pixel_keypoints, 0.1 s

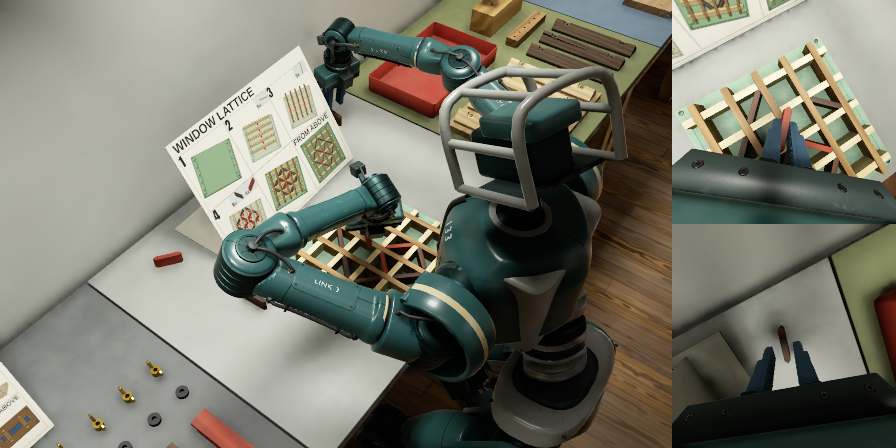R -5 -308 1772, -7 59 80, 77 -48 42, 26. L 65 9 1447, -6 29 95, 99 -13 10, 9. Base. Camera 1161, -1 -67 -74

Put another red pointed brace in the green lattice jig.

R500263499490322500504311500 L546470513544495512535497513 B500500500
